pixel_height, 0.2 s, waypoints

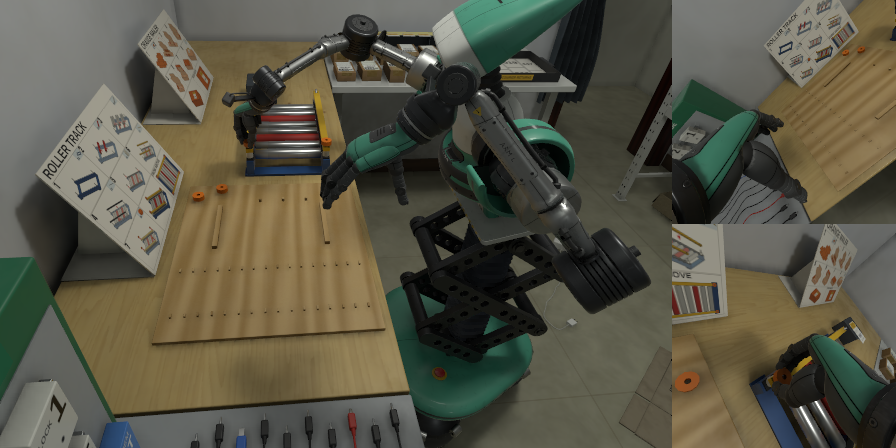R -220 605 1122, -1 100 -1, -62 0 78, 18, tips 16 30 124, 23 61 125, 4 66 125, -10 43 56, -22 42 51. L 65 408 591, 0 100 0, 100 0 -5, 96, tips 15 12 123, 21 -106 124, 4 -106 125, -13 -107 122, -28 -104 102. Base. Camera 710, 3 62 78, 100 -4 0

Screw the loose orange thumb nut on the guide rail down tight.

R247140105500501499506t500496500i500504500m500503500r500500500l501499501 L366195301500499500500 B500500500
